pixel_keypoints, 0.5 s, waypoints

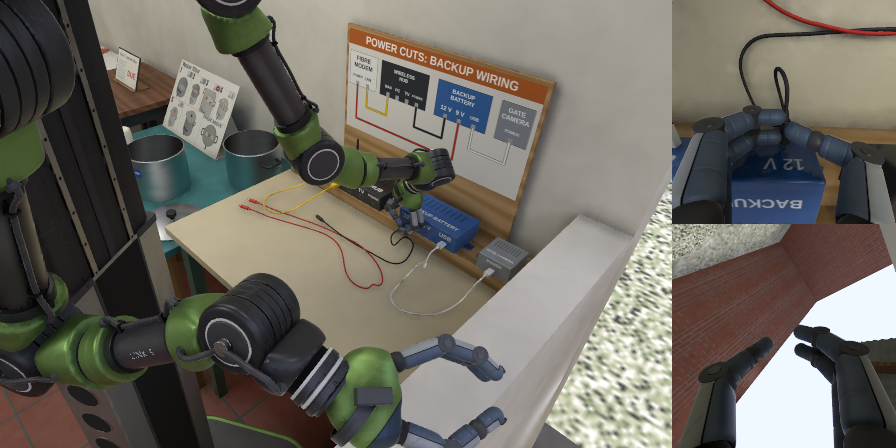R 143 163 461, 99 2 13, -3 -93 36, 22, tips 0 -20 146, 12 19 147, -12 19 147. L 182 16 1327, -7 82 56, -67 -46 59, 0, tips 0 9 124, 12 -7 129, -12 -9 130. Base. Camera 865, 2 -80 -61

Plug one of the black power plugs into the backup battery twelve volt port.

R524758499650784501644722497t500500500i500499500m500499500 L572450502564505500567508504t500481486i500518487m500519487 B500500500
